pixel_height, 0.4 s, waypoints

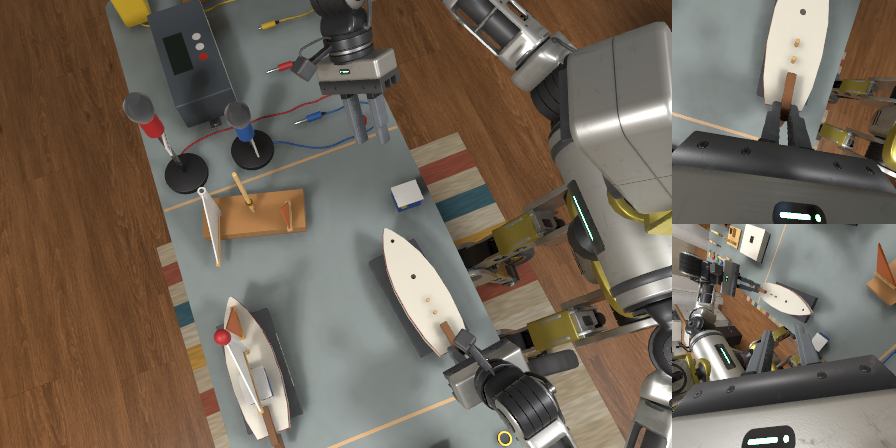R 15 738 406, 21 74 -64, -79 51 33, 30. L 156 941 111, -23 87 44, 89 0 46, 11. Base. Camera 1034, -5 94 34, 100 5 0

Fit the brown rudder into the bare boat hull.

R371134296 L458351084500500500489
